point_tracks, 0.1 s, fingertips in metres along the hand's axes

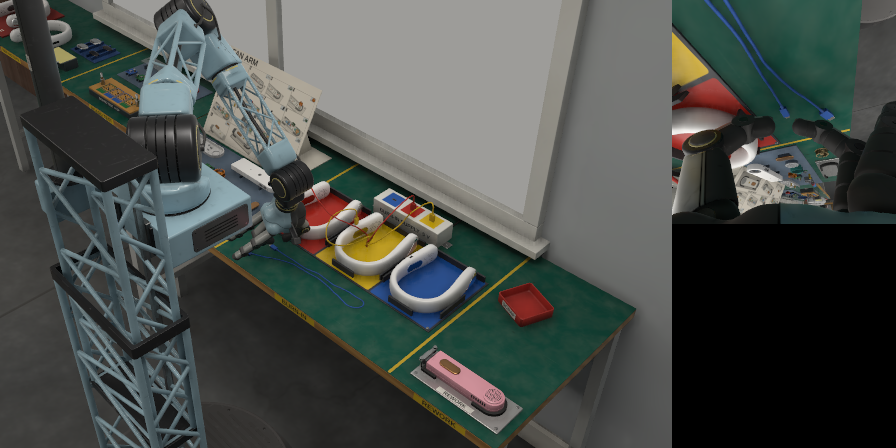R -159 45 2266, -18 55 82, -93 17 -32, 21, tips 0 -23 158, 30 124 157, 0 21 160, -30 124 158. Base. Camera 1489, 0 -78 -62
0: (282.5, 215.2, 2.168)
1: (283.9, 238.3, 2.272)
2: (269.7, 240.9, 2.259)
3 thumb: (0.000, -0.023, 0.158)
4 index: (0.030, 0.124, 0.157)
5 middle: (0.000, 0.021, 0.160)
6 ring: (-0.030, 0.124, 0.158)
base: (0.000, 0.000, 0.000)

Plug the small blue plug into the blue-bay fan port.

0: (282.2, 216.0, 2.172)
1: (283.6, 238.9, 2.276)
2: (269.5, 241.6, 2.263)
3 thumb: (0.000, -0.024, 0.157)
4 index: (0.030, 0.126, 0.156)
5 middle: (0.000, 0.020, 0.160)
6 ring: (-0.030, 0.126, 0.157)
